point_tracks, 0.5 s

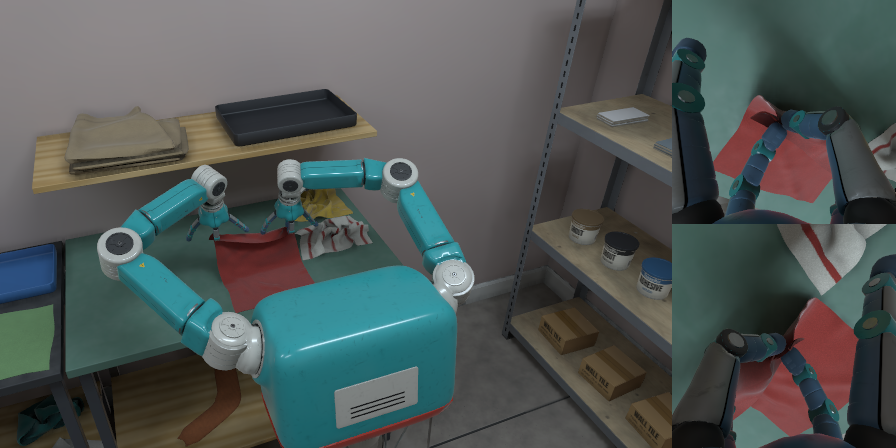R -139 11 1669, -8 64 76, 25 75 -61, 0, tips 0 -8 120, 81 0 120, 0 6 119, -75 0 122. L -338 29 1602, -8 63 77, -24 -76 60, 0, tips 0 7 120, 75 0 122, 0 -6 120, -85 0 118. Base. Camera 1858, 0 -83 -55
0: (288.5, 199.3, 1.578)
1: (287.1, 224.3, 1.675)
2: (288.4, 229.5, 1.663)
3: (0.000, -0.008, 0.120)
4: (0.081, 0.000, 0.120)
5: (0.000, 0.006, 0.119)
6: (-0.075, 0.000, 0.122)
10: (211.5, 205.3, 1.509)
11: (215.0, 230.6, 1.608)
12: (215.8, 236.0, 1.596)
13: (0.000, 0.007, 0.120)
14: (0.075, 0.000, 0.122)
15: (0.000, -0.006, 0.120)
16: (-0.085, 0.000, 0.118)
base: (0.000, 0.000, 0.000)

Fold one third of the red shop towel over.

0: (285.0, 204.8, 1.633)
1: (283.8, 228.6, 1.730)
2: (285.0, 233.6, 1.718)
3: (0.000, 0.003, 0.113)
4: (0.084, 0.000, 0.117)
5: (0.000, -0.008, 0.110)
10: (210.3, 210.5, 1.567)
11: (213.6, 234.5, 1.665)
12: (214.4, 239.8, 1.653)
13: (0.000, -0.004, 0.113)
15: (0.000, 0.010, 0.109)
16: (-0.085, 0.000, 0.117)
